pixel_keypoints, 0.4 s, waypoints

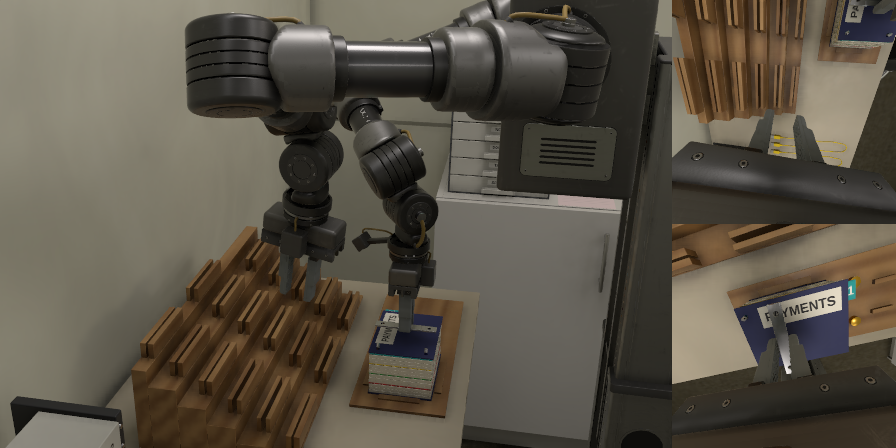R 119 165 1457, 0 92 39, 23 -38 90, 15. L -56 94 1267, -11 87 48, 92 27 -28, 28. Base. Camera 830, 0 -92 -38

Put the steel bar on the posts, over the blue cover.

R568562479565664484566655475 L469488500 B500500500
